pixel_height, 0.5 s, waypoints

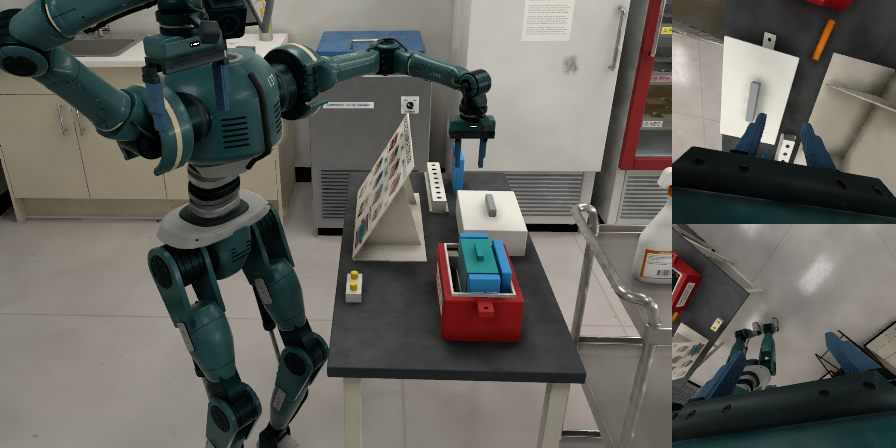R -225 309 975, 0 100 0, -63 0 -78, 110. L 331 655 1599, 0 100 1, -100 0 6, 48. Base. Camera 880, -1 46 89, 100 2 0

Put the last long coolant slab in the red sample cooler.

R192112571 L463143198500500500500 B500500500
